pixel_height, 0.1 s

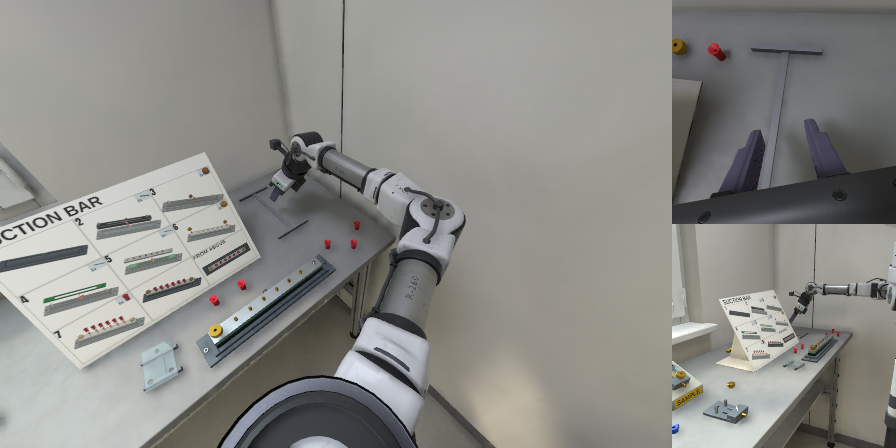R -176 523 644, -48 84 25, 47 0 89, 41. Base. Head -9 46. Camera 598, 0 72 70, 100 0 0

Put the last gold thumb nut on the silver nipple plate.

R264192068505485510500 B500500500
